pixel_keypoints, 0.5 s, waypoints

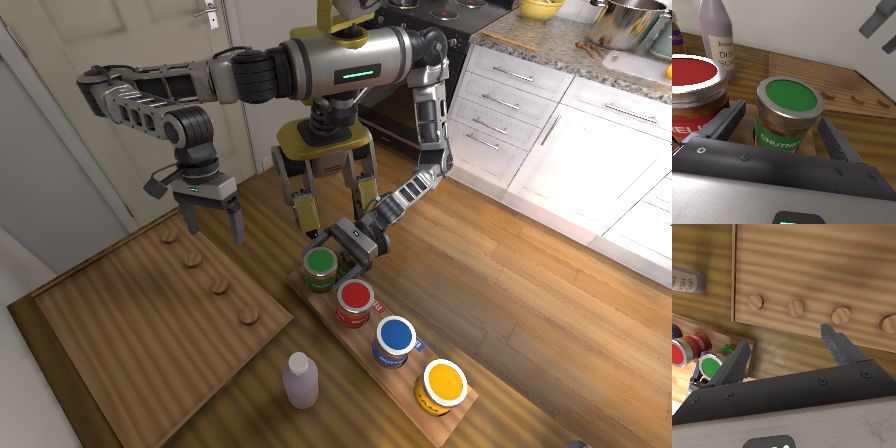R -240 17 639, 1 84 54, -94 -18 30, 98. L -31 100 712, -74 63 -23, -65 -60 47, 101. Base. Camera 674, 4 -65 -76

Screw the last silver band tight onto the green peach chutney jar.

R366429500 L551479529497503529533553531 B500500500
